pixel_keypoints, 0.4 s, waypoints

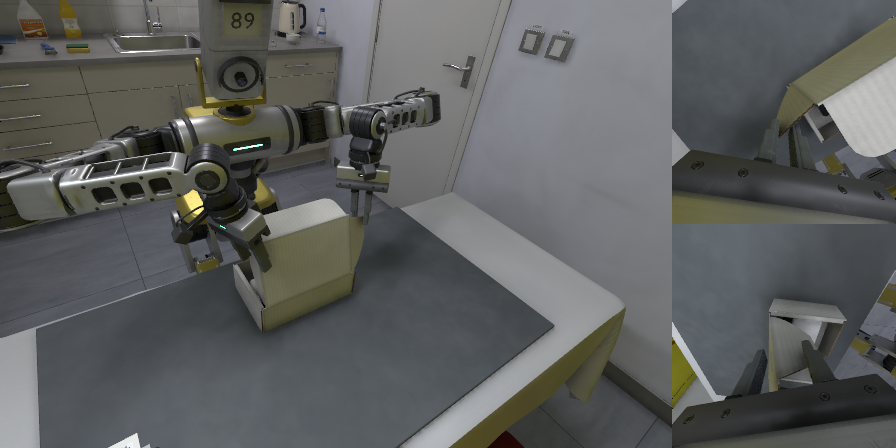R -155 66 690, 18 72 67, -78 -30 54, 49. L 55 -15 821, -4 91 42, -98 -13 17, 15. Base. Camera 1412, 8 -80 -59

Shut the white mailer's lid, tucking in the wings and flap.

R395481500429560503408542498 L521414528504490503516491521 B500500500
